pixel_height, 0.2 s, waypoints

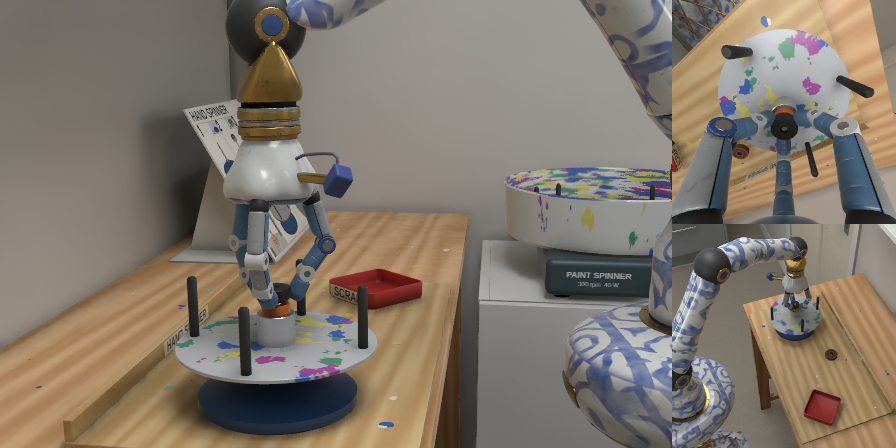R -63 225 781, 0 100 -1, -96 0 -28, 25, tips 0 -20 146, 18 10 145, -18 10 145. Camera 351, 0 20 98, 100 2 0

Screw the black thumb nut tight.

R274287127500551500486t500519490i478489487m521487487
